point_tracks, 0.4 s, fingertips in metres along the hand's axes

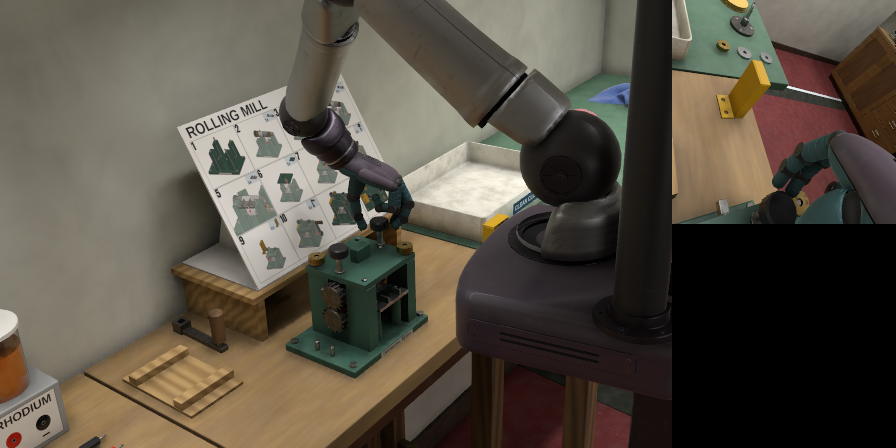R 72 -5 1453, 6 91 42, 99 -10 8, 40, tips 15 19 124, 23 74 125, 6 74 125, -10 41 66, -21 39 60. Camera 798, -6 -91 -42
0: (374.9, 153.3, 1.403)
1: (360.4, 222.0, 1.450)
2: (395.3, 218.3, 1.455)
3 thumb: (0.015, 0.019, 0.124)
4 index: (0.023, 0.074, 0.125)
5 middle: (0.006, 0.074, 0.125)
6 ring: (-0.010, 0.041, 0.066)
7 little: (-0.021, 0.039, 0.060)

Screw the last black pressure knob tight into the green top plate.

0: (374.7, 153.3, 1.401)
1: (370.9, 227.3, 1.428)
2: (384.6, 213.0, 1.476)
5 middle: (0.006, 0.075, 0.125)
6 ring: (-0.010, 0.041, 0.065)
